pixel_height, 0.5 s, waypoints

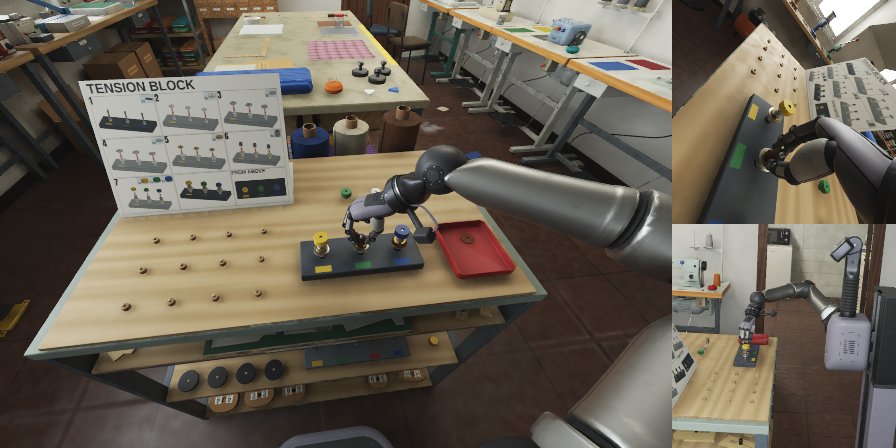R 51 396 331, -2 100 1, -96 -2 29, 10, tips 13 28 104, 20 52 105, 5 51 105, -8 34 52. Base. Head -7 47. Camera 472, 0 73 68, 100 0 0

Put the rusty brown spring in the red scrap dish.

R362230096500500500490t501510497i499495498m500497499r500500497 B500500500
